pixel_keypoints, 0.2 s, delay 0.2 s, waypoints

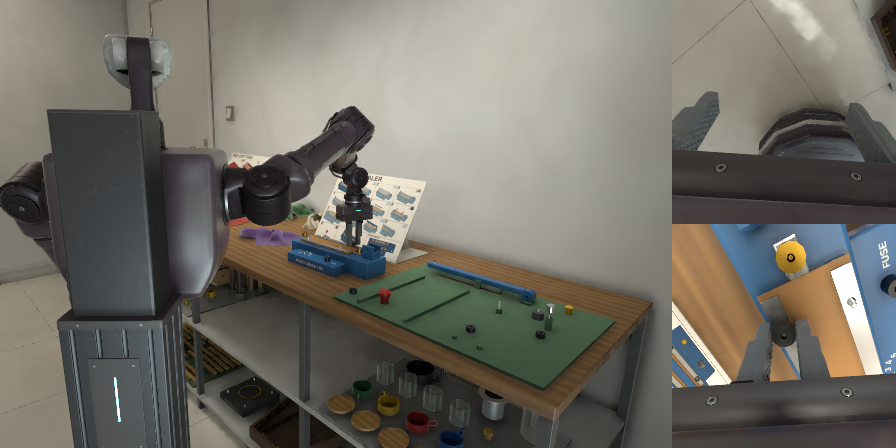R 57 56 1450, -2 97 23, -90 8 -42, 20. L -591 246 1449, -2 97 23, 100 0 7, 110. Base. Camera 1237, 2 -97 -23

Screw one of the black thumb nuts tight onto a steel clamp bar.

R518470500520524492514524508 L316559500339611500298611500 B500499500
